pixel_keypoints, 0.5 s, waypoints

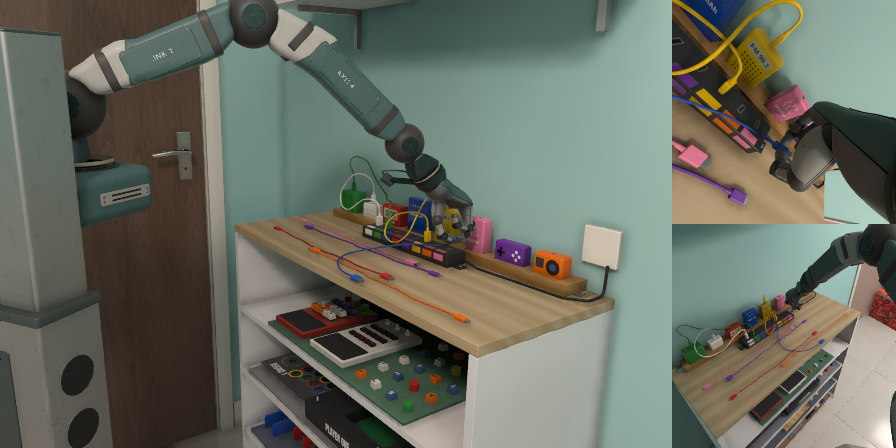R 246 39 1177, 11 99 3, 88 -11 47, 2, tips 18 34 106, 18 57 108, 7 44 65. Base. Camera 376, 1 -97 -24

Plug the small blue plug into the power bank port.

R613461504616549505622547502t500504498i500496498m500501500 B500500500
